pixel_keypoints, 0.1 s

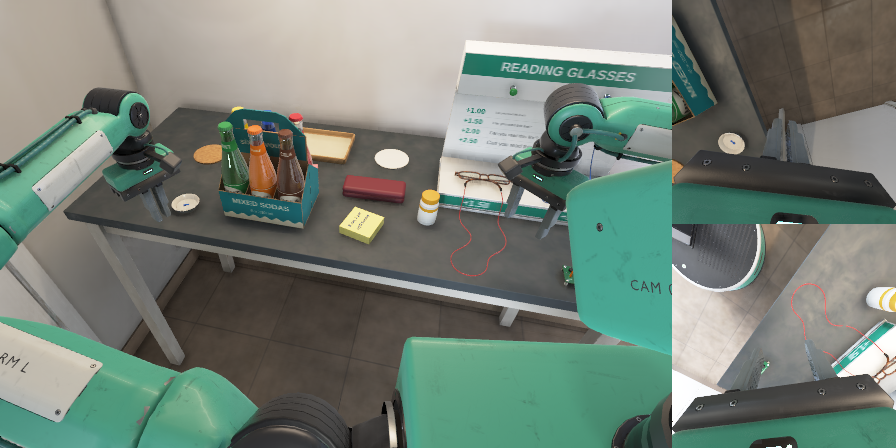R 343 -6 716, 1 72 69, -56 -57 61, 57. L -338 -23 765, 2 73 68, -64 53 -55, 8. Camera 642, -1 -72 -69

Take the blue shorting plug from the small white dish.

R734426517722526510695485519 L300388567315470557327455565
